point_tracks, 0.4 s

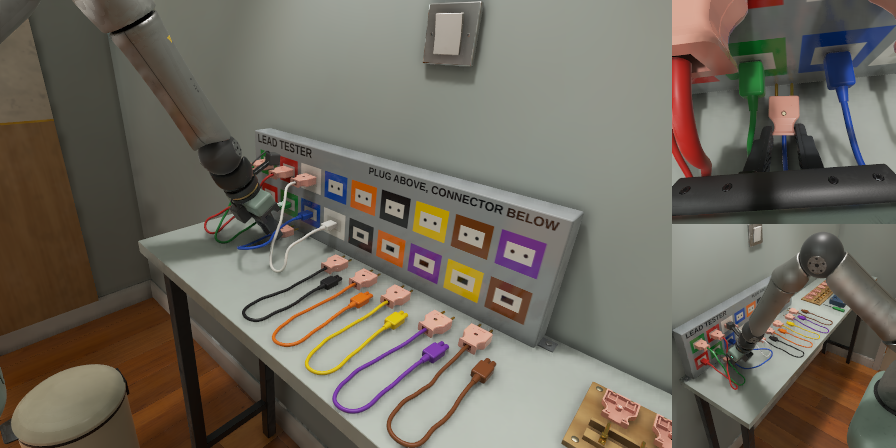R -143 15 887, 32 65 69, 70 32 -63, 25. Camera 403, 4 -91 -41
0: (245.5, 192.0, 0.804)
1: (265.0, 226.6, 0.901)
2: (277.3, 233.3, 0.872)

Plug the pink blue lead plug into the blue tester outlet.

0: (222.7, 183.5, 0.751)
1: (249.1, 223.2, 0.840)
2: (254.7, 226.2, 0.827)
